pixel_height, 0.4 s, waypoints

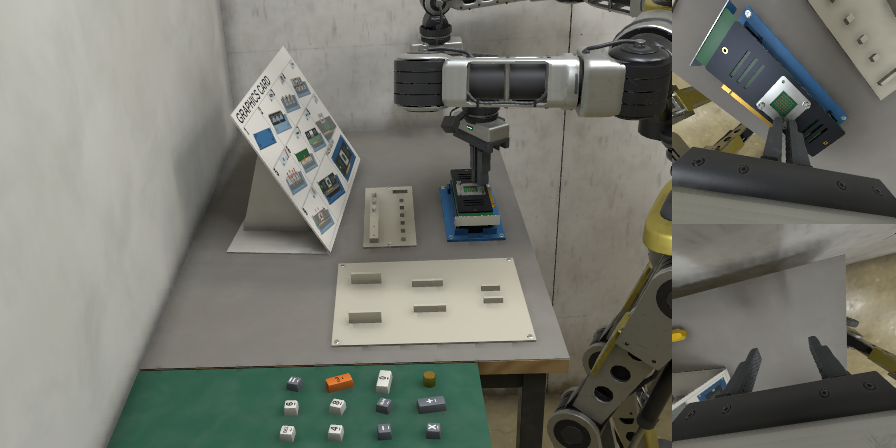R 184 601 1760, 0 100 0, 100 0 -4, 67. L 230 658 1424, 0 100 0, -47 0 88, 7. Base. Camera 722, -3 46 89, 100 7 0

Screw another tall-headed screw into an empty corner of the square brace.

R435093121500500500500 L479176065500600500493 B500500500
